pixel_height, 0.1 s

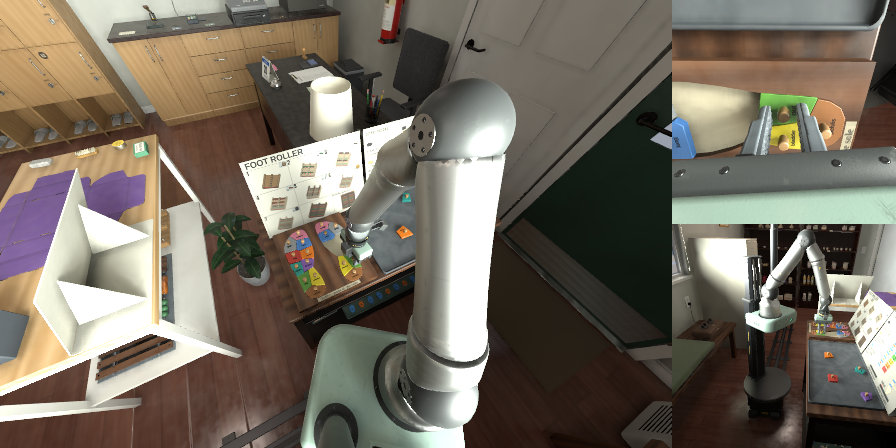R 59 693 357, -2 100 -1, 51 0 -86, 25. Base. Head 10 54. Camera 734, 0 81 59, 100 0 0

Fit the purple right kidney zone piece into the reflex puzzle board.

R352256046 B500500500
